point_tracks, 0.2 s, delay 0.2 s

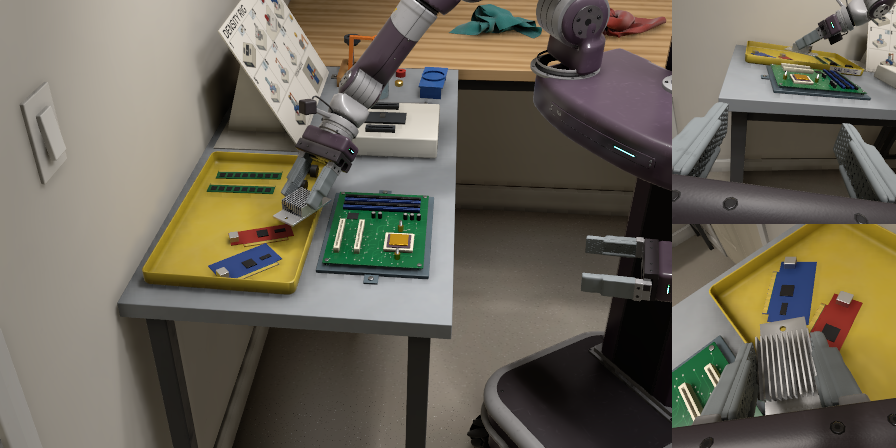R -61 -49 1390, -47 87 -15, -77 -33 55, 47. L 392 60 1213, -94 -9 32, 32 -51 80, 94. Base. Camera 1609, -3 -83 -55
0: (332.5, 136.6, 1.408)
1: (314.6, 200.9, 1.372)
2: (286.2, 189.3, 1.409)
10: (675.5, 270.8, 1.175)
11: (593.0, 242.4, 1.259)
12: (588.6, 283.7, 1.168)
base: (0.000, 0.000, 0.000)

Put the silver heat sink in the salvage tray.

0: (289.1, 137.8, 1.424)
1: (252.1, 195.1, 1.408)
2: (239.0, 181.4, 1.449)
10: (675.6, 271.0, 1.175)
11: (593.1, 242.5, 1.259)
12: (588.7, 283.7, 1.168)
